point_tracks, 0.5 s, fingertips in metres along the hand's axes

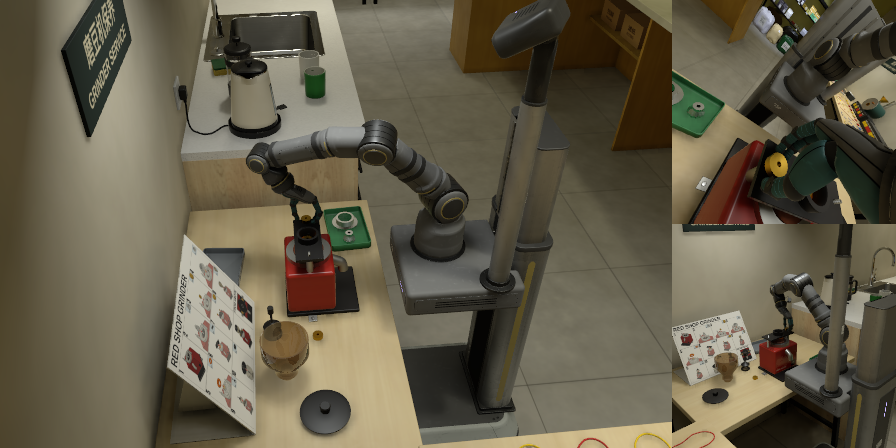R -82 -16 1686, 1 78 62, 98 11 -15, 33, tips 13 16 105, 20 63 105, 6 62 105. Base. Camera 1252, -1 -78 -62
0: (303.0, 180.6, 1.611)
1: (295.1, 215.9, 1.690)
2: (314.3, 218.1, 1.682)
3 thumb: (0.013, 0.016, 0.105)
4 index: (0.020, 0.063, 0.105)
5 middle: (0.006, 0.062, 0.105)
base: (0.000, 0.000, 0.000)

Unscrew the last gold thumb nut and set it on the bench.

0: (303.2, 180.4, 1.611)
1: (297.2, 215.9, 1.689)
2: (312.6, 217.6, 1.683)
3 thumb: (0.012, 0.020, 0.105)
4 index: (0.020, 0.055, 0.105)
5 middle: (0.005, 0.057, 0.105)
